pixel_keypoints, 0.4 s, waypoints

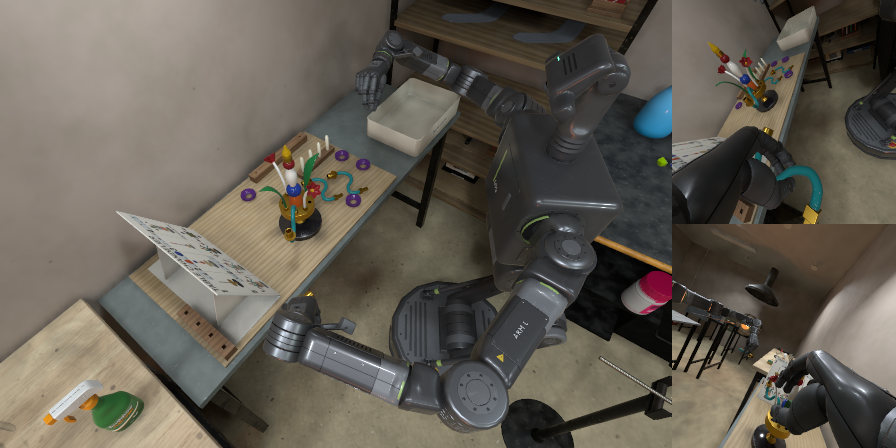R 108 -357 1088, -11 97 21, -49 13 -86, 23, tips 15 28 125, 24 65 125, 6 65 125, -10 41 66, -21 39 59. L -53 240 827, 11 67 74, 6 74 -67, 6, tips 14 -33 124, 25 -53 125, 5 -56 124, -10 -43 56, -22 -42 51. Base. Camera 1876, -4 -59 -80

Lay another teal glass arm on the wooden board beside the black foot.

R540259501538324505531319498t500500500m500501499r500500500l500500500 L467614501476660503476648498t503474490i496511495m500512494r500500500l500500500 B591448404
